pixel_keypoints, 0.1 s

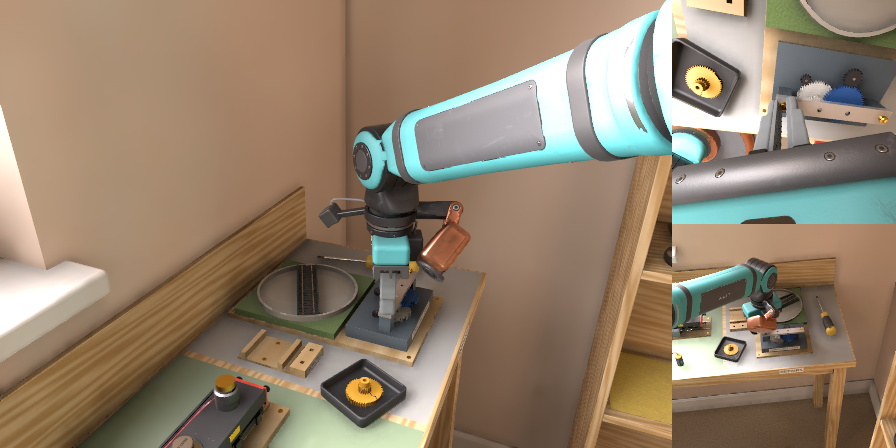R 75 115 756, 1 91 42, 4 -42 91, 8. Camera 494, -1 -91 -42

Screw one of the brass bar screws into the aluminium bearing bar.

R552505500545620507552611493
